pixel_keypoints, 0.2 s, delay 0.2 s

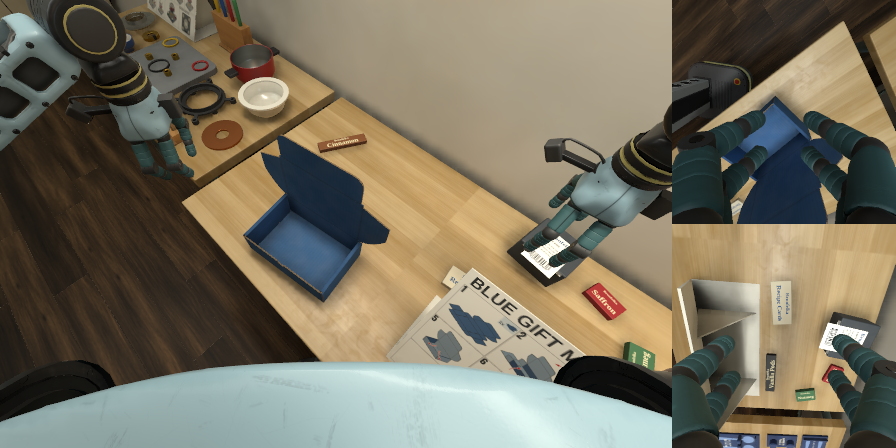R 335 7 431, 0 49 87, 65 -66 37, 83, tips 18 -50 131, 19 50 131, -19 50 131, -19 -50 131. L -274 -109 495, 0 49 87, -15 -86 49, 32, tips 18 24 131, 19 -24 131, -19 -23 132, -19 24 132. Base. Head 0 60. Camera 694, 0 -49 -87

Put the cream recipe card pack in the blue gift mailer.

R752469642684562612709496607t500500500i500501500m500501500r500500500 L302316500345387502340424497i500500500m500500500r500500500
